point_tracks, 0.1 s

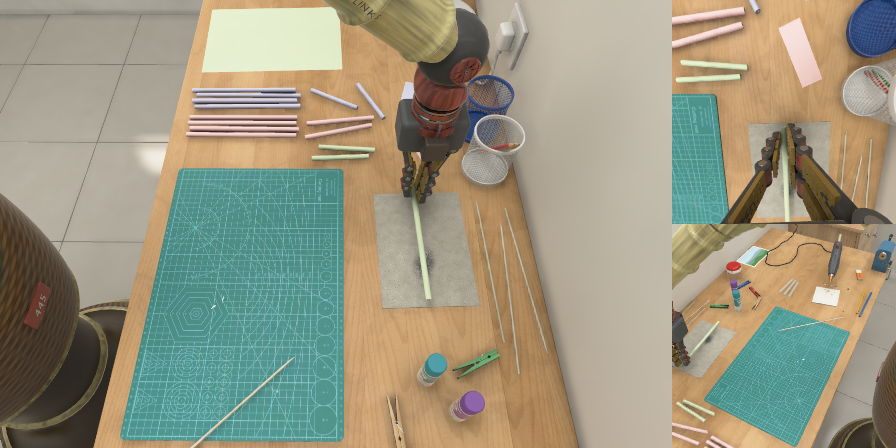R 131 -62 758, 0 50 87, 100 -3 2, 9. Camera 1421, 0 -50 -87
0: (426.3, 138.3, 0.654)
1: (405.1, 186.1, 0.758)
2: (422.3, 185.6, 0.759)

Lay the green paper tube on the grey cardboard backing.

0: (427.0, 138.8, 0.655)
1: (406.3, 186.5, 0.759)
2: (423.4, 185.9, 0.759)
